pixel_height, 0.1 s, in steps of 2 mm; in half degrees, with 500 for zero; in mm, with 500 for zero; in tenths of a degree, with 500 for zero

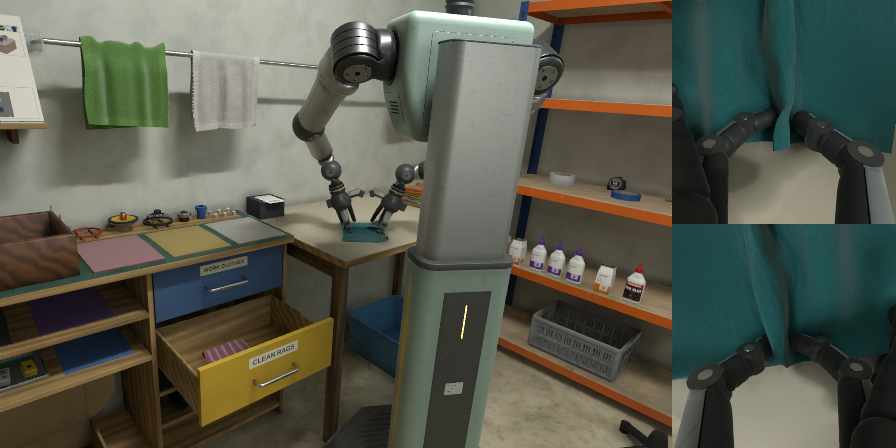R 196 509 1649, -34 94 0, 2 0 100, 9, tips 0 -14 143, 23 89 139, 0 12 145, -23 92 138. L 80 509 1634, 35 94 0, 0 0 -100, 13, tips 0 17 143, 23 -91 139, 0 -14 145, -23 -92 138. Base. Camera 1286, 2 29 96, 100 -6 0

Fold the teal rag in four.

R378229387500500500518t500491502i500513490m500510502r500510492 L348228387499500500514t500507502i500490492m500492502r500491492 B500500500
